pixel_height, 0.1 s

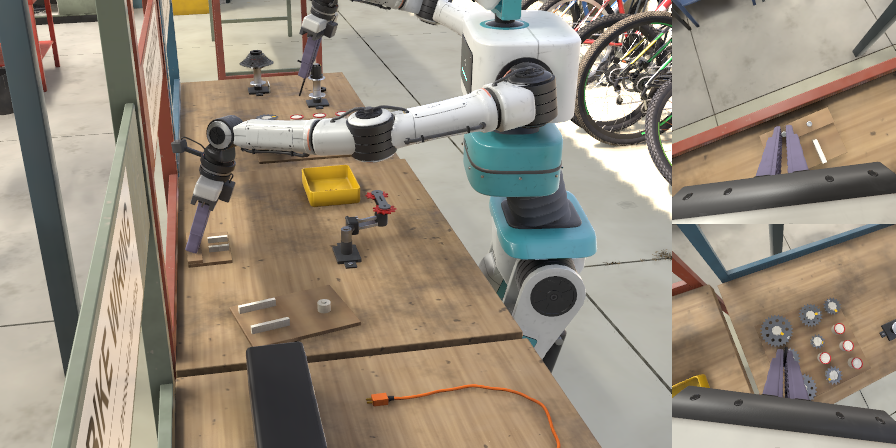R -98 584 2223, -31 94 14, 38 -2 92, 4. L -314 769 1567, -34 94 2, 7 0 100, 9. Base. Camera 799, -1 42 91, 100 2 0

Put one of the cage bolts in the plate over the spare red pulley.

R304071215500500500496 L192239039500500500491
